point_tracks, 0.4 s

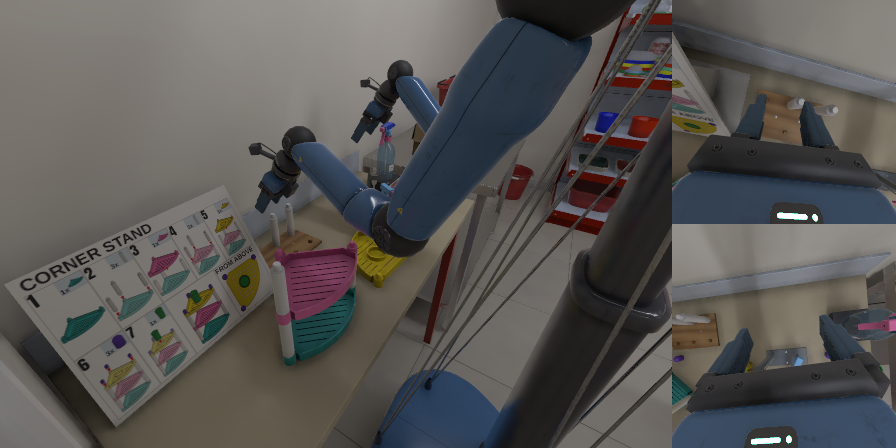R 92 -308 1093, -43 59 69, 51 -47 72, 94. L -185 -59 872, -47 54 70, 51 -49 71, 48. Base. Camera 1460, 0 -84 -54
0: (380.6, 102.9, 1.010)
1: (354.3, 137.3, 1.052)
2: (369.4, 128.4, 1.134)
10: (282.4, 172.5, 0.788)
11: (274.9, 195.9, 0.896)
12: (258.3, 206.9, 0.847)
base: (0.000, 0.000, 0.000)

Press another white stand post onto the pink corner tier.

0: (380.7, 103.0, 1.010)
1: (354.3, 137.3, 1.051)
2: (369.4, 128.4, 1.134)
10: (281.0, 175.7, 0.847)
11: (276.4, 199.2, 0.955)
12: (260.1, 209.1, 0.906)
